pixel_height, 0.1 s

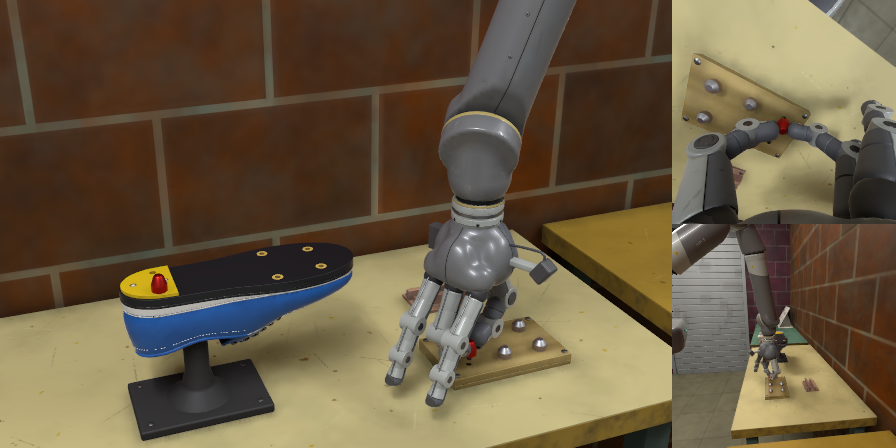R 160 587 934, 0 100 0, -69 0 -72, 10, tips 0 -18 158, 30 106 171, 0 15 160, -30 107 170. Base. Camera 626, 0 41 91, 100 1 0

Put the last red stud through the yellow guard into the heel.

R470320078500492500490t500507497i500494504m500490495r500492505 B500500500
